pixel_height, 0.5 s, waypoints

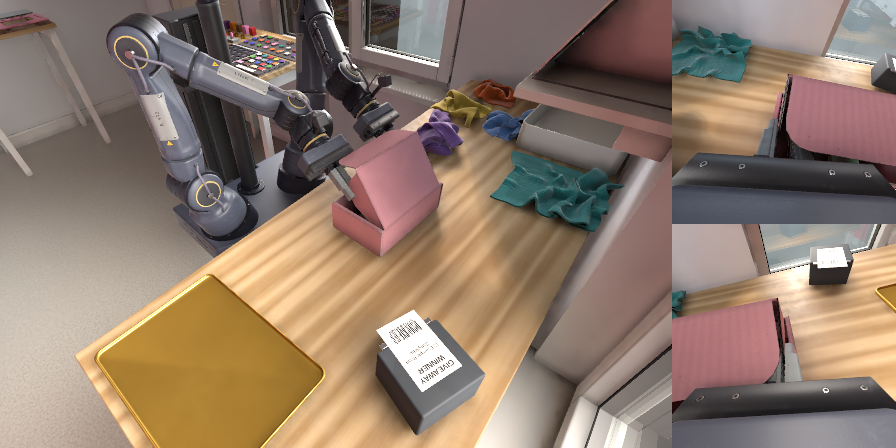R 17 490 620, 56 56 -60, -76 6 -65, 2. L 143 481 763, 62 56 -56, -64 -6 -77, 16. Base. Camera 606, -2 68 73, 100 3 0

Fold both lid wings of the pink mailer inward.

R350192116500500500498 L403131155509513500538 B500500500
